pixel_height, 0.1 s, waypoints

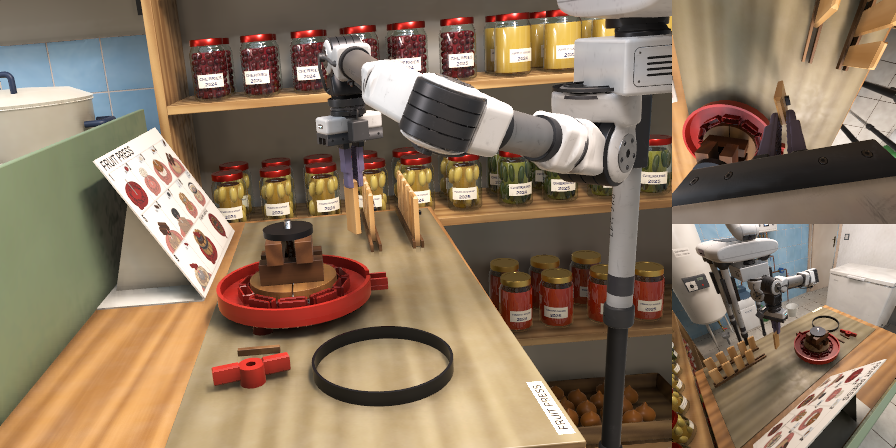R 12 257 1189, 0 100 1, 90 -1 44, 9. Base. Camera 432, -2 27 96, 100 8 0

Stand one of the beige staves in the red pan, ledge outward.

R336186181499460501492 B500500500
